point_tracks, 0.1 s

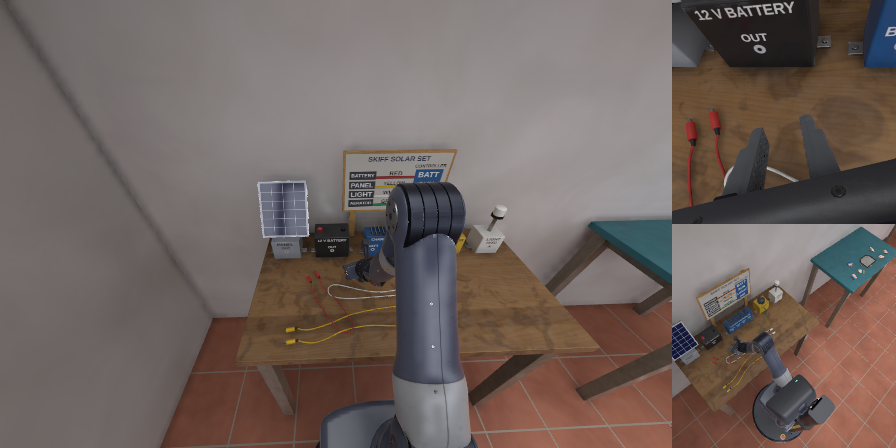R 57 163 856, -29 12 95, 92 -24 31, 31. Base. Camera 754, 0 -78 -62
0: (362.7, 267.7, 0.742)
1: (343.9, 267.7, 0.848)
2: (355.9, 263.6, 0.864)
base: (0.000, 0.000, 0.000)

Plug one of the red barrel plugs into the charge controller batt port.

0: (348.5, 271.5, 0.741)
1: (330.5, 271.7, 0.844)
2: (342.5, 267.0, 0.862)
